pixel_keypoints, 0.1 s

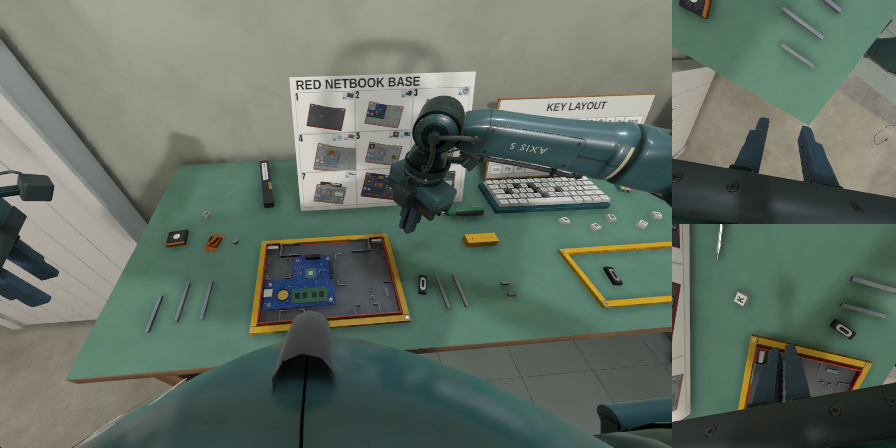R 142 1 523, 0 67 74, 53 63 -57, 5. L -409 83 365, -1 67 74, 40 68 -62, 34. Base. Head -5 48. Camera 1298, 0 -67 -74

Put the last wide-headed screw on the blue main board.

R549432487534498490546511488 L125502500199613500211566500 B500500500
